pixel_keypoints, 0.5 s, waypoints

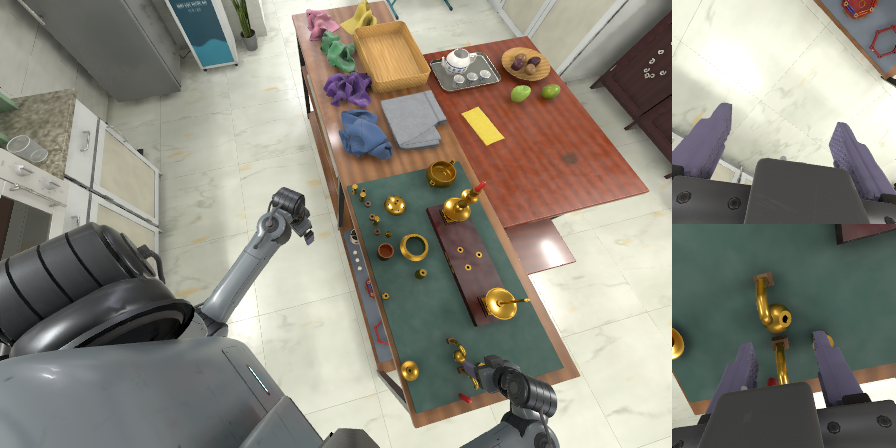R 417 414 757, -1 22 97, 98 -19 6, 54. L -122 22 864, 0 36 93, 70 67 -26, 94. Base. Camera 977, 0 -37 -93

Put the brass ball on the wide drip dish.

R666732505627715502649705505 L458487500 B500500500
